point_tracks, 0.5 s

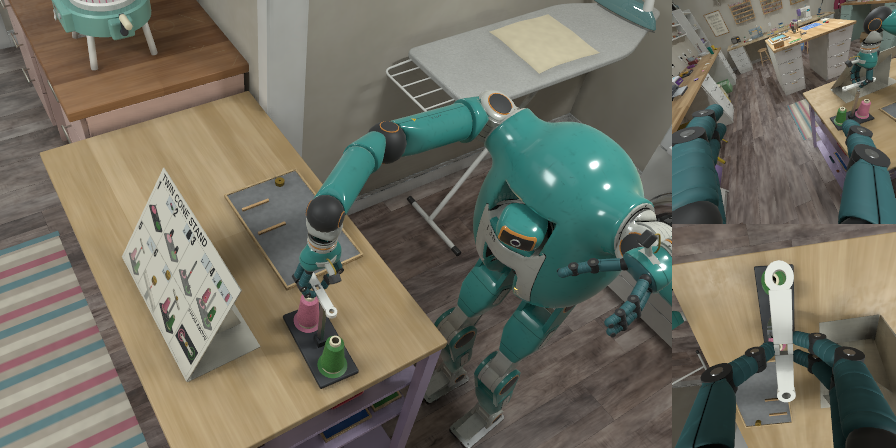R -41 136 1423, -9 66 74, -89 29 -36, 15, tips 0 -17 145, 12 15 146, -12 15 146. L 434 125 1124, -89 45 2, -25 -53 81, 126, tips 0 75 145, 12 -74 147, -12 -74 147. Base. Camera 2207, 7 -66 -75
0: (320.1, 250.6, 1.334)
1: (323.4, 282.8, 1.429)
2: (308.9, 288.0, 1.417)
3: (0.000, -0.017, 0.145)
4: (0.012, 0.015, 0.146)
5: (-0.012, 0.015, 0.146)
10: (651.2, 264.8, 1.121)
11: (565.4, 271.1, 1.183)
12: (613.2, 323.8, 1.064)
13: (0.000, 0.075, 0.145)
14: (0.012, -0.074, 0.147)
15: (-0.012, -0.074, 0.147)
base: (0.000, 0.000, 0.000)

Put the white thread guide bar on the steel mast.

0: (327.8, 254.2, 1.347)
1: (327.8, 287.3, 1.439)
2: (319.4, 290.3, 1.432)
3: (0.000, -0.005, 0.140)
4: (0.012, 0.006, 0.143)
5: (-0.012, 0.007, 0.143)
10: (651.2, 264.7, 1.121)
11: (565.4, 271.1, 1.183)
12: (613.2, 323.7, 1.064)
